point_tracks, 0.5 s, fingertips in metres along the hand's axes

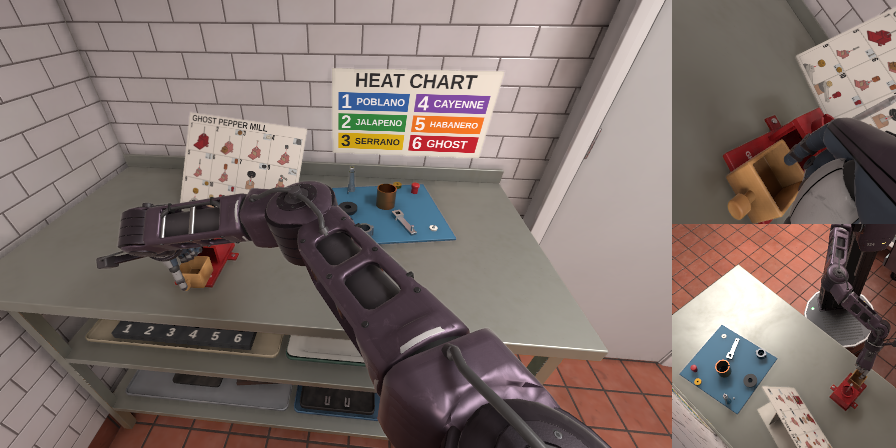R -316 96 651, 7 78 62, -28 -58 77, 50, tips 13 -3 105, 13 81 106, 5 37 59, -9 35 52, -19 33 46. Base. Head -45 37. Camera 541, 0 -80 -60
0: (160.4, 224.3, 0.577)
1: (182.5, 281.1, 0.625)
2: (185.7, 258.0, 0.678)
3 thumb: (0.013, -0.003, 0.105)
4 index: (0.013, 0.081, 0.106)
5 middle: (0.005, 0.037, 0.059)
6 ring: (-0.009, 0.035, 0.052)
7 little: (-0.019, 0.033, 0.046)
base: (0.000, 0.000, 0.000)
head: (-0.784, 0.641)

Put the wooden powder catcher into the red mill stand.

0: (152.0, 253.3, 0.536)
1: (182.8, 308.5, 0.589)
2: (175.5, 285.1, 0.636)
4 index: (0.013, 0.082, 0.106)
5 middle: (0.005, 0.037, 0.062)
6 ring: (-0.009, 0.034, 0.055)
7 little: (-0.018, 0.034, 0.049)
head: (-0.783, 0.642)
